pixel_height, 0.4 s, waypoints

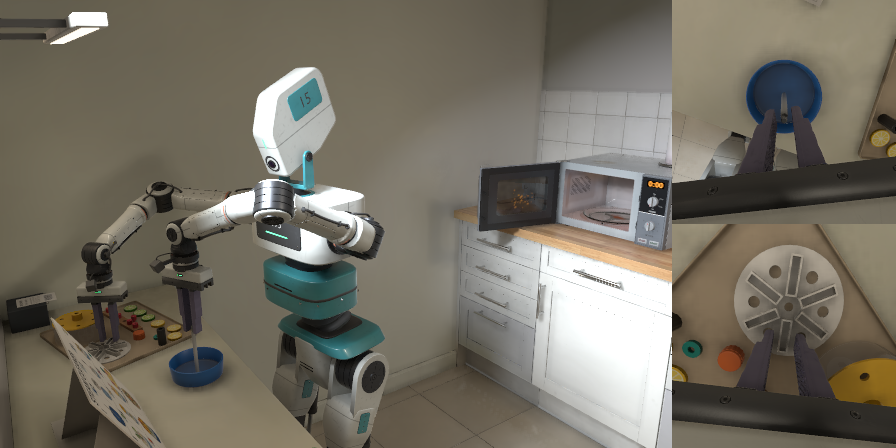R -691 746 1485, 0 100 0, -100 0 2, 28. L -391 637 1311, 0 100 0, -89 0 46, 21. Base. Camera 778, -1 27 96, 100 3 0

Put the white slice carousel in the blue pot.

R109338024500500500500 L191325142500500500501 B500500500
